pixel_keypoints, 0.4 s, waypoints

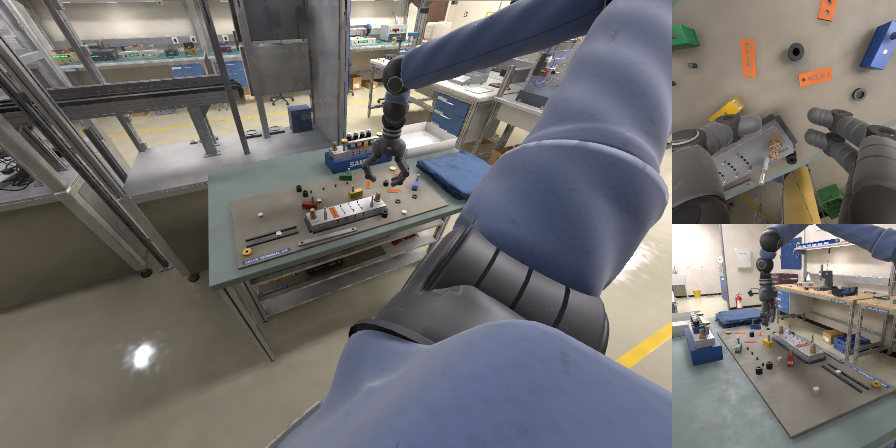R 183 -165 884, 0 73 69, 97 16 -17, 54, tips 0 -39 163, 15 37 165, -15 38 165. Base. Head -48 44. Camera 586, 0 -72 -70

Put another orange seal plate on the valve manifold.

R564394558551436546566435563t500500500i500500500m500500499 B500500500 E500500
